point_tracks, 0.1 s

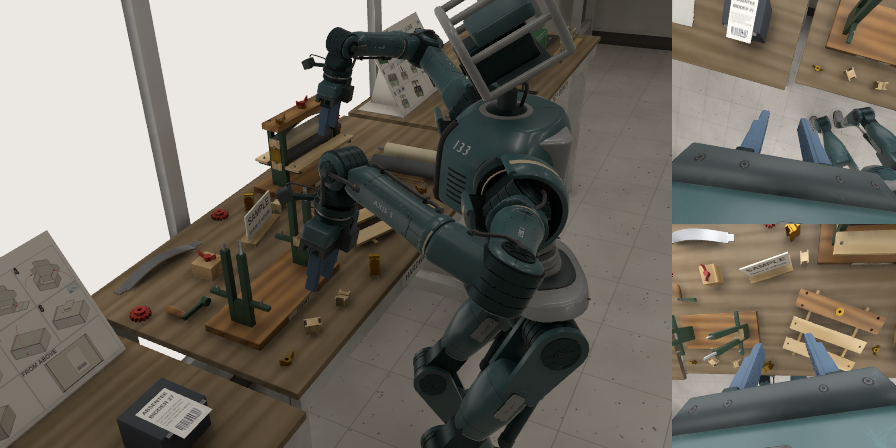R -21 -241 1727, -17 84 51, 36 -43 83, 56. L -28 89 1182, -19 84 51, 47 -38 80, 40. Base. Camera 986, -5 -86 -51
0: (334.9, 78.7, 1.666)
1: (320.6, 129.9, 1.695)
2: (332.0, 120.3, 1.758)
10: (331.8, 215.6, 1.121)
11: (327.1, 268.3, 1.206)
12: (309.6, 284.0, 1.158)
base: (0.000, 0.000, 0.000)

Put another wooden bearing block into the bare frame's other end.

0: (334.8, 78.8, 1.666)
1: (320.6, 130.0, 1.695)
2: (331.9, 120.4, 1.759)
10: (330.0, 217.0, 1.132)
11: (326.4, 266.6, 1.222)
12: (312.0, 287.0, 1.166)
